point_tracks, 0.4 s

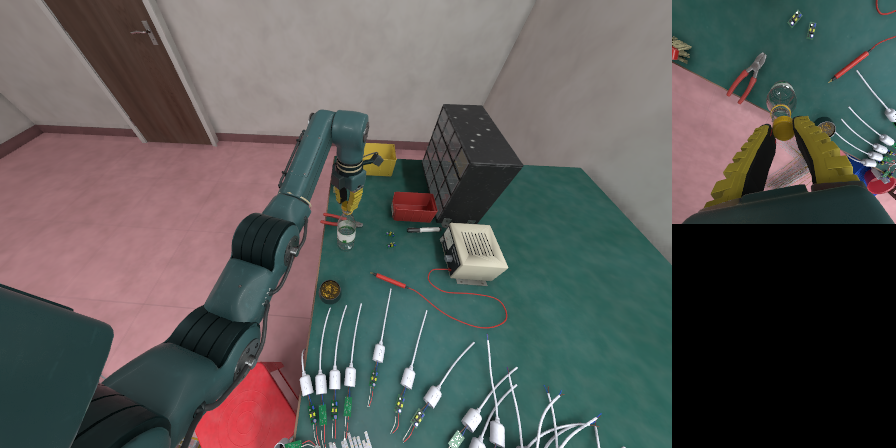R 32 -60 667, -1 62 79, 65 60 -47, 23. Base. Head 98 52. Camera 1478, 0 -62 -79
0: (348.0, 170.6, 0.573)
1: (341.1, 198.9, 0.677)
2: (350.8, 206.9, 0.657)
base: (0.000, 0.000, 0.000)
head: (1.705, 0.908)

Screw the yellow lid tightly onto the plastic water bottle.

0: (349.7, 169.0, 0.578)
1: (343.5, 199.5, 0.677)
2: (351.7, 203.2, 0.667)
